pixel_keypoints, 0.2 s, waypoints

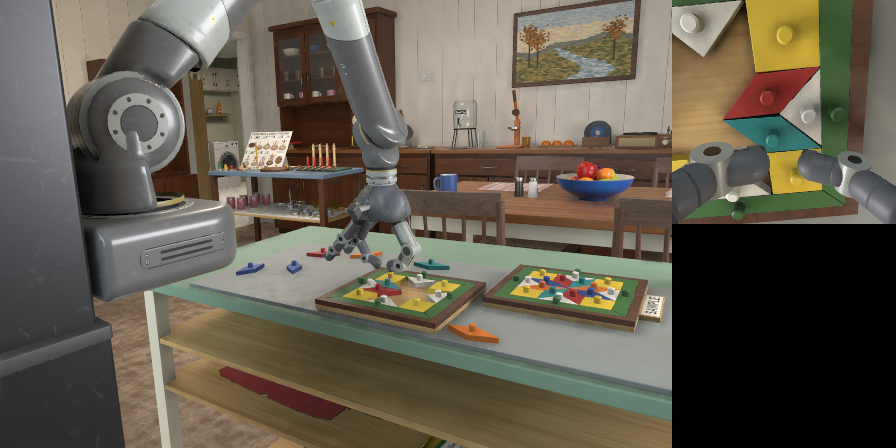R 98 89 1045, 5 97 24, -73 -13 67, 18, tips 0 -22 158, 30 125 157, 0 19 160, -30 125 156. Base. Camera 357, -4 -98 -19

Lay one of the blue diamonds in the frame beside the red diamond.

R534470520542557518529552520t500500500i500499500m500500500r500500500 B500500500
